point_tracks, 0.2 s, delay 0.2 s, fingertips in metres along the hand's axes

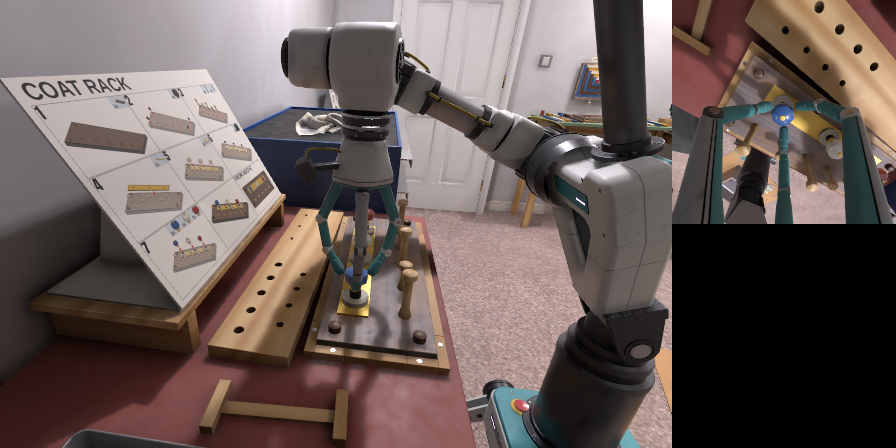R 30 74 532, -3 91 42, 4 -42 91, 41, tips 0 -27 200, 23 14 200, -24 14 200. Base. Camera 362, 3 -91 -42
0: (359.8, 197.1, 0.481)
1: (355.4, 283.7, 0.504)
2: (354.8, 261.6, 0.559)
3 thumb: (0.000, -0.027, 0.200)
4 index: (0.023, 0.014, 0.200)
5 middle: (-0.024, 0.014, 0.200)
base: (0.000, 0.000, 0.000)

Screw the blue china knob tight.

0: (359.9, 197.2, 0.481)
1: (373.0, 279.0, 0.516)
2: (338.6, 265.6, 0.547)
